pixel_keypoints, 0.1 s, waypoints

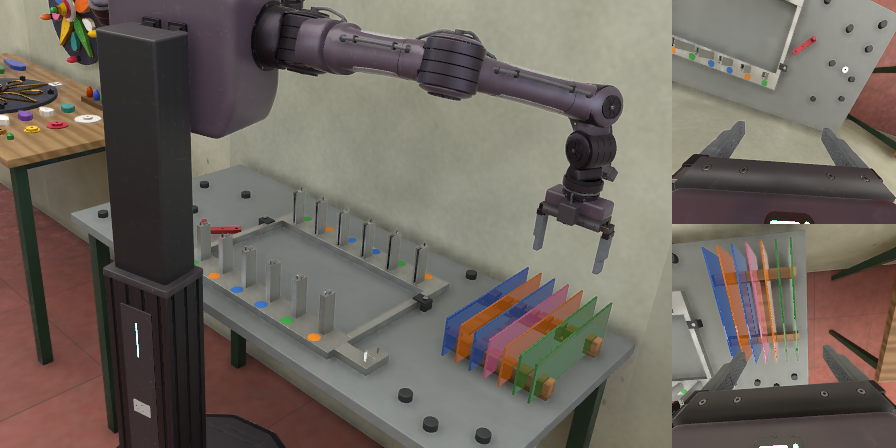R 429 57 1352, -5 90 43, 72 34 -61, 110. L -125 -423 1900, -6 90 44, -87 -26 41, 110. Base. Camera 891, 6 -90 -44

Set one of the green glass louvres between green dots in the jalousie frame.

R743460508709534499752560517 L453187500431251500472263500 B500500500
